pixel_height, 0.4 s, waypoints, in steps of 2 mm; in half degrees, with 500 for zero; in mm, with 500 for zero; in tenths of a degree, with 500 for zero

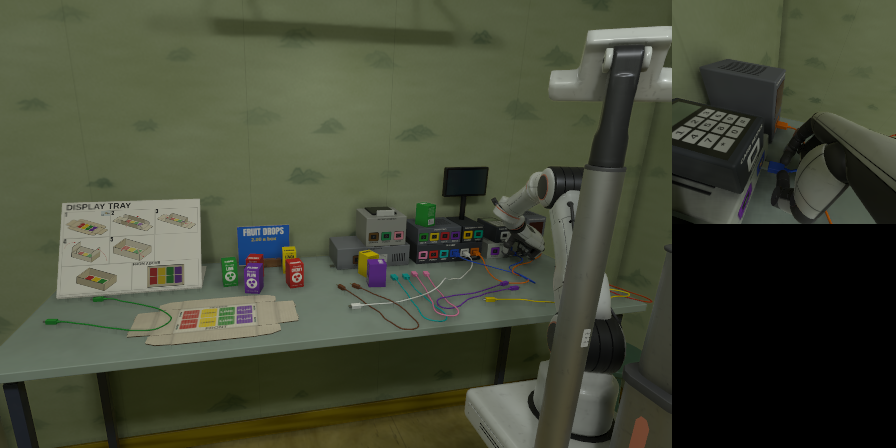R 706 548 1498, -7 89 44, 99 1 14, 2, tips 24 49 154, 27 79 158, 9 65 88, -14 62 79, -32 60 71. Base. Camera 1391, 0 27 96, 100 -1 0

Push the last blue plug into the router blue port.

R513254422500500500498t502515493i502483490m500499501r500501499l501500500 B500500500
